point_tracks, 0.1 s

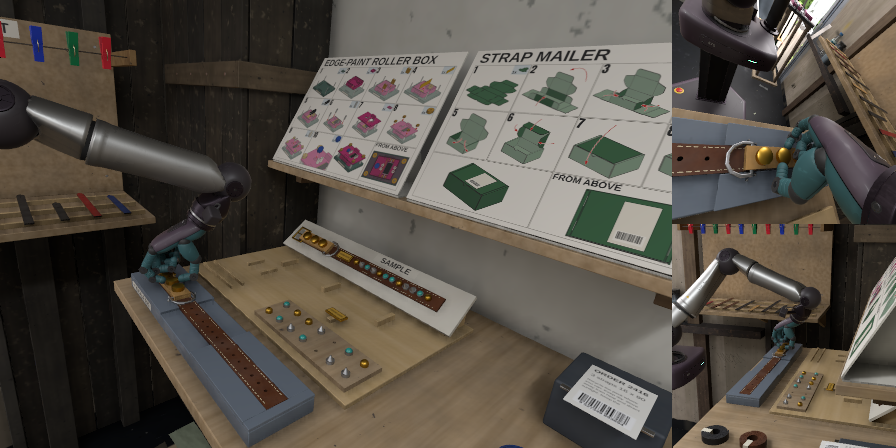R -326 120 766, -7 95 30, -97 -1 -22, 11, tips 16 28 106, 18 65 108, 6 43 71, -10 40 63, -21 39 57. Base. Camera 402, 8 -95 -30
0: (168.2, 225.9, 0.730)
1: (179.8, 282.9, 0.769)
2: (163.0, 283.4, 0.762)
3: (0.016, 0.028, 0.106)
4: (0.018, 0.065, 0.108)
5: (0.006, 0.043, 0.071)
6: (-0.010, 0.040, 0.063)
7: (-0.021, 0.039, 0.057)
base: (0.000, 0.000, 0.000)

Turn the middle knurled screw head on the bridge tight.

0: (167.0, 226.3, 0.729)
1: (177.9, 281.3, 0.776)
2: (162.5, 285.7, 0.754)
3: (0.016, 0.028, 0.105)
4: (0.018, 0.066, 0.107)
5: (0.006, 0.043, 0.070)
